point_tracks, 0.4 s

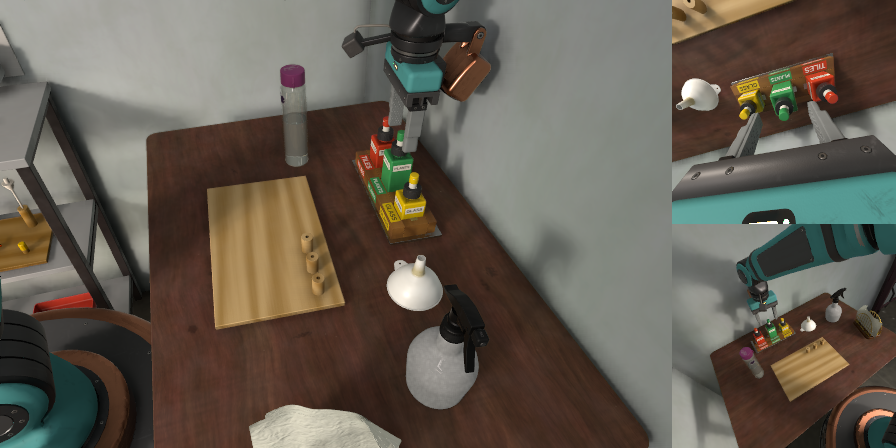R 104 -146 704, -3 72 70, -20 -69 70, 65. Camera 522, 2 -72 -70
0: (412.7, 54.3, 0.620)
1: (410.1, 144.8, 0.674)
2: (393.6, 115.3, 0.733)

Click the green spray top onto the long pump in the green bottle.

0: (412.3, 17.4, 0.580)
1: (409.6, 116.7, 0.634)
2: (392.3, 87.9, 0.694)
